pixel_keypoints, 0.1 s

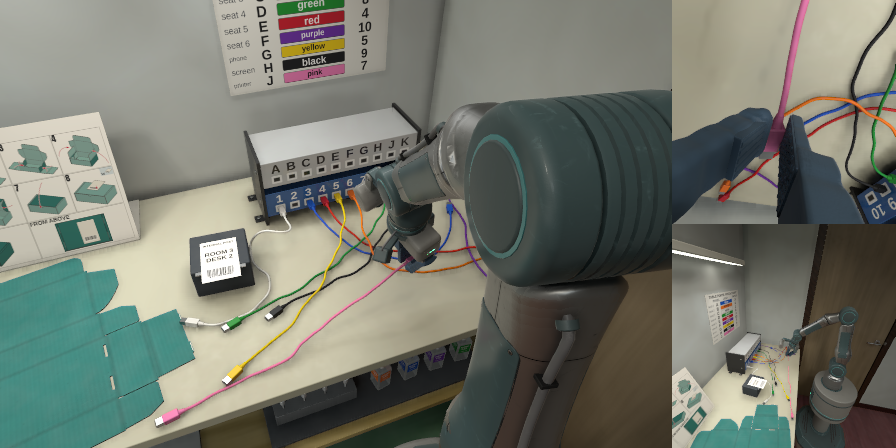R 138 64 843, 14 49 86, -55 -69 48, 12. Base. Camera 724, -2 -75 -67

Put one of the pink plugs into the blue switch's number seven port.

R569485532568534535561524526 B500500500
